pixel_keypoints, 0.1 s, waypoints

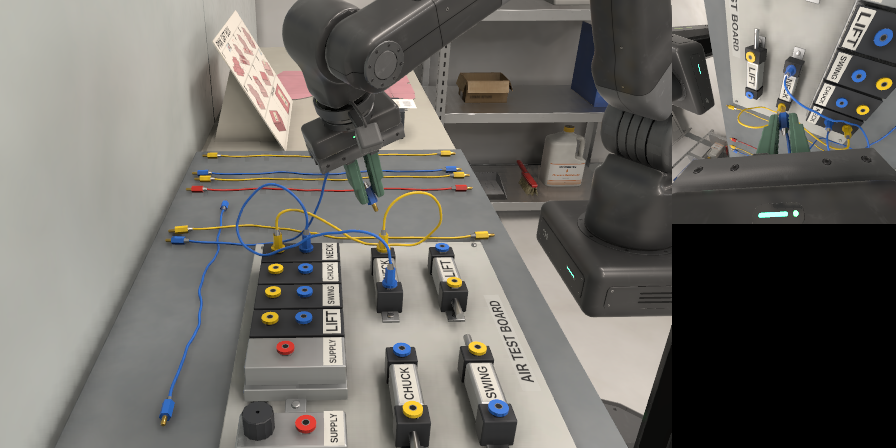R 43 -45 808, 23 68 69, -90 42 -12, 12. Base. Camera 524, 0 -88 -47

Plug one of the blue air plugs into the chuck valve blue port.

R491405458511499475495504479 B500500500
